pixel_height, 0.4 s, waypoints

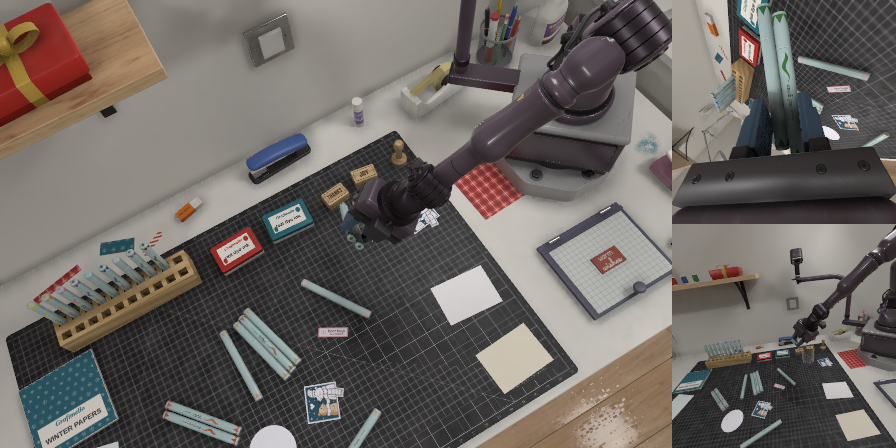R -57 843 415, -60 79 9, 73 59 -35, 29. Camera 1040, -10 89 44, 99 11 0

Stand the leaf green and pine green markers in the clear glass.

R358196233460536503471
